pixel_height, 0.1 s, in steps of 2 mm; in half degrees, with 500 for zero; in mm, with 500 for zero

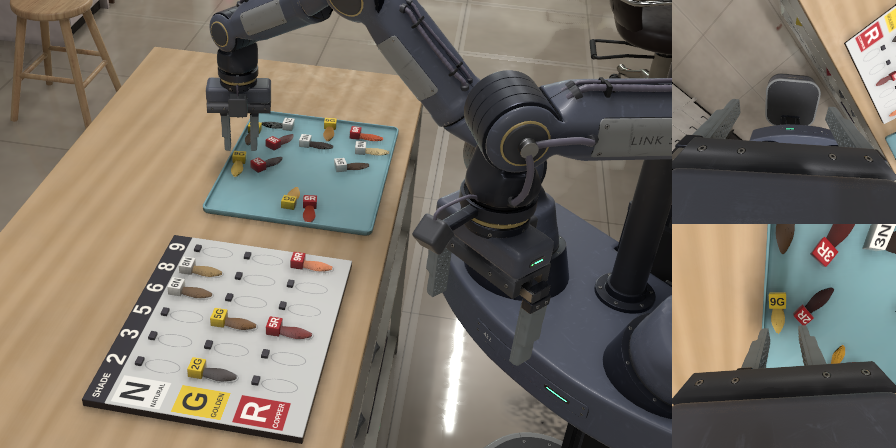R -144 844 1379, 0 100 0, 100 0 3, 36. L 162 595 656, 0 100 0, -59 0 81, 110. Camera 1748, 2 59 80, 100 -3 0

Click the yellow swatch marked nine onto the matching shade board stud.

R238136449501510500500 L477315577
